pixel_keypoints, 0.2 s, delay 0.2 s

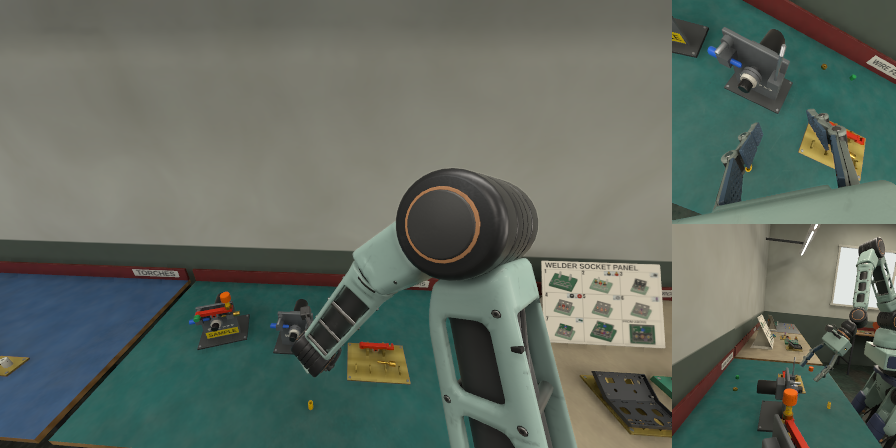R -47 360 669, -3 45 89, 78 -54 30, 79. Base. Camera 770, 0 -90 -44

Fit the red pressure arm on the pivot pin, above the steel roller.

R517682548491693548536664537 B500500500
